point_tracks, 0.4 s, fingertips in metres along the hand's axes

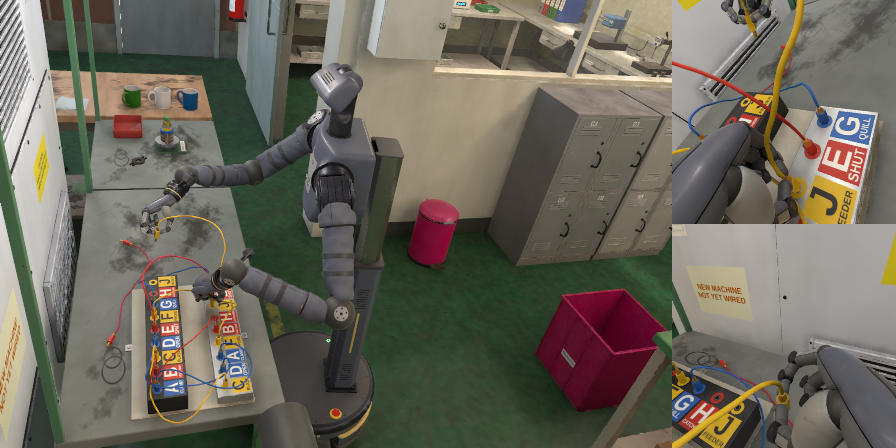R -565 37 1757, 7 99 -9, -88 2 -48, 2, tips 20 34 106, 24 56 108, 7 45 63, -10 43 56, -22 41 51. L -377 228 1692, -6 73 68, 89 34 -29, 0, tips 17 -36 107, 19 -54 109, 7 -43 69, -9 -40 61, -20 -39 55. Base. Camera 1237, 14 -82 -55
0: (154.0, 197.1, 1.768)
1: (159.2, 234.7, 1.762)
2: (152.1, 234.9, 1.752)
3 thumb: (0.020, 0.034, 0.106)
4 index: (0.024, 0.056, 0.108)
5 middle: (0.007, 0.045, 0.063)
6 ring: (-0.010, 0.043, 0.056)
7 little: (-0.022, 0.041, 0.051)
10: (207.0, 271.7, 1.611)
11: (213.5, 299.5, 1.690)
12: (208.0, 297.0, 1.695)
13 thumb: (0.017, -0.036, 0.107)
14 index: (0.019, -0.054, 0.109)
15 middle: (0.007, -0.043, 0.069)
16 ring: (-0.009, -0.040, 0.061)
17 little: (-0.020, -0.039, 0.055)
base: (0.000, 0.000, 0.000)

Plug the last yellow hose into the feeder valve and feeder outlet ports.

0: (153.9, 197.2, 1.767)
1: (158.8, 234.8, 1.762)
2: (152.3, 235.0, 1.752)
3 thumb: (0.023, 0.046, 0.100)
4 index: (0.021, 0.046, 0.101)
7 little: (-0.021, 0.041, 0.051)
10: (206.7, 276.4, 1.617)
11: (213.8, 303.8, 1.696)
12: (208.2, 301.3, 1.702)
13 thumb: (0.021, -0.061, 0.089)
14 index: (0.025, -0.030, 0.090)
15 middle: (0.007, -0.043, 0.064)
16 ring: (-0.010, -0.041, 0.057)
17 little: (-0.021, -0.040, 0.052)
